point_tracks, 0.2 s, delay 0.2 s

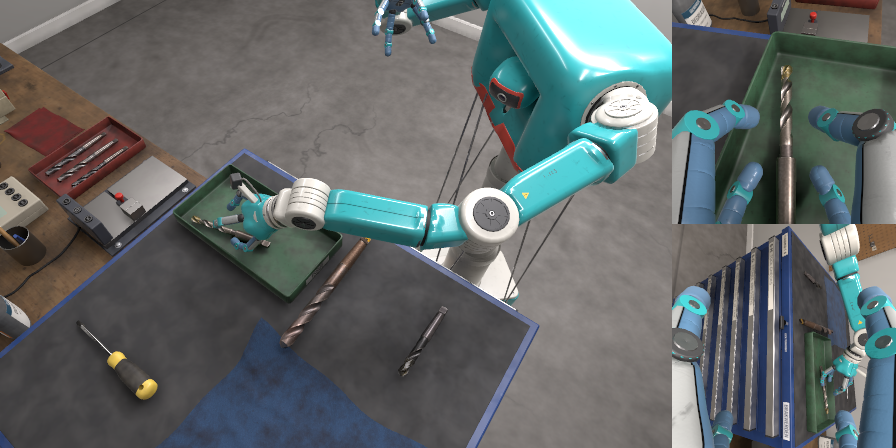R 150 -413 965, 10 99 -11, -91 5 -41, 126, tips 0 -73 123, 72 0 123, 0 72 123, -72 0 123. L -203 -1 879, -73 15 66, -13 -99 8, 53, tips 0 33 123, 33 0 123, 0 -33 123, -39 0 123. Camera 773, 0 -57 -82
0: (397.2, -17.3, 0.979)
1: (431.4, 37.8, 0.995)
2: (374.6, 29.3, 0.935)
3: (0.000, -0.073, 0.123)
4: (0.072, 0.000, 0.123)
5: (0.000, 0.072, 0.123)
6: (-0.072, 0.000, 0.123)
10: (271.5, 212.8, 0.799)
11: (230.8, 204.7, 0.881)
12: (235.0, 240.9, 0.876)
13: (0.000, 0.033, 0.123)
14: (0.033, 0.000, 0.123)
15: (0.000, -0.033, 0.123)
16: (-0.039, 0.000, 0.123)

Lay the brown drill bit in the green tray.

0: (397.6, -17.4, 0.979)
1: (431.7, 37.7, 0.995)
2: (375.0, 29.1, 0.935)
10: (283.2, 199.1, 0.759)
11: (234.4, 197.7, 0.833)
12: (244.2, 235.2, 0.830)
14: (0.034, 0.000, 0.123)
16: (-0.034, 0.000, 0.123)
